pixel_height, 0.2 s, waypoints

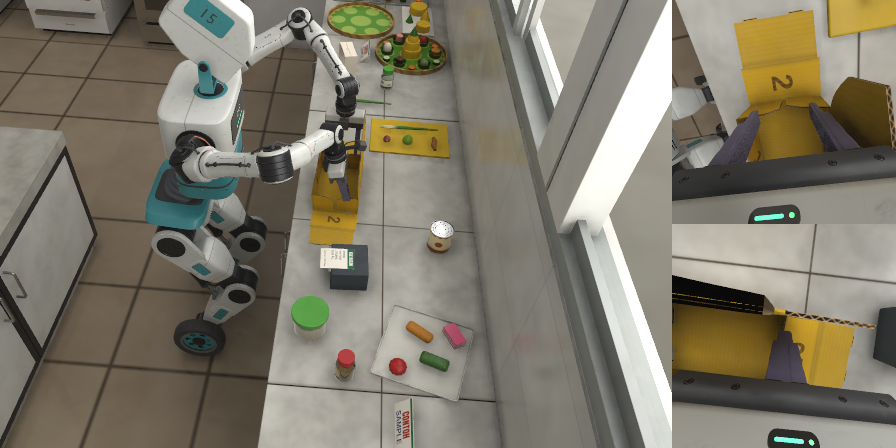R 101 1356 1397, 24 97 -2, -10 0 -99, 0. L 90 1351 1625, 0 100 0, 99 0 -10, 80. Base. Camera 1434, 4 73 68, 100 -5 0

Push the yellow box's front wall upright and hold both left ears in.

R346197072500500501500 L342152072500500500480 B500500500
